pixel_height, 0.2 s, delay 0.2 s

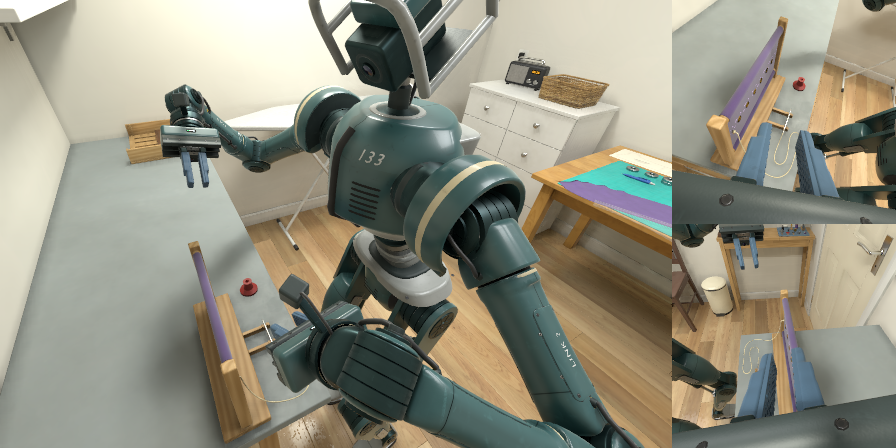R -269 323 564, 32 49 -81, -86 -21 -47, 17. L -55 395 277, -49 59 64, 79 -1 62, 26. Base. Camera 685, 2 60 80, 100 -3 0

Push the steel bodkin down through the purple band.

R170208334497467516499 L280323208491508494500 B500500500
